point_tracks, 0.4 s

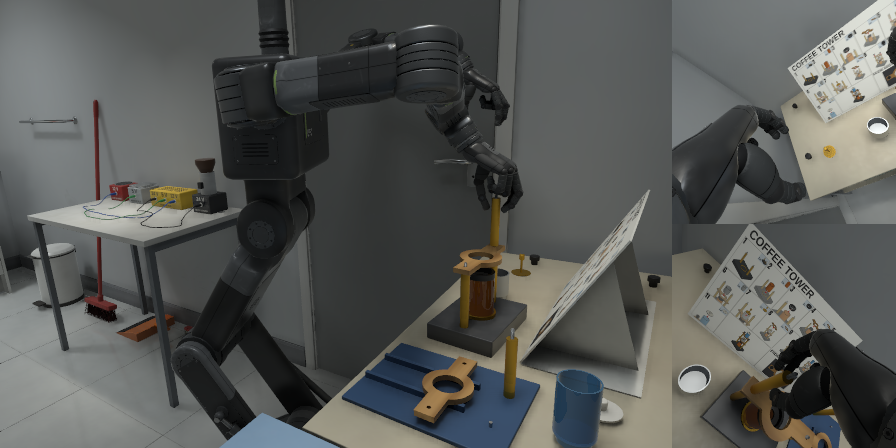R 341 -41 1003, 5 96 26, 88 8 -46, 23, tips 15 27 124, 24 66 125, 6 66 125, -10 40 64, -21 40 57. L 385 -273 1244, 5 96 26, -86 -9 50, 70, tips 15 -4 124, 24 -89 126, 6 -90 126, -10 -40 66, -22 -39 59. Base. Camera 503, -5 -96 -27
0: (497.4, 147.1, 0.972)
1: (484.6, 203.2, 1.013)
2: (505.7, 204.5, 0.993)
3: (0.015, 0.027, 0.124)
4: (0.024, 0.066, 0.125)
5: (0.006, 0.066, 0.125)
6: (-0.010, 0.040, 0.064)
7: (-0.021, 0.040, 0.057)
10: (482.3, 72.1, 1.213)
11: (463.8, 120.0, 1.267)
12: (498.4, 119.4, 1.222)
13: (0.015, -0.004, 0.124)
14: (0.024, -0.089, 0.126)
15: (0.006, -0.090, 0.126)
16: (-0.010, -0.040, 0.066)
17: (-0.022, -0.039, 0.059)
base: (0.000, 0.000, 0.000)

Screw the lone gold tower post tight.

0: (497.6, 147.1, 0.971)
1: (486.4, 205.0, 0.996)
2: (503.5, 202.6, 1.010)
6: (-0.010, 0.040, 0.066)
7: (-0.022, 0.040, 0.058)
10: (482.3, 71.9, 1.212)
11: (463.8, 119.8, 1.267)
12: (498.6, 119.2, 1.221)
16: (-0.010, -0.040, 0.065)
17: (-0.021, -0.039, 0.059)
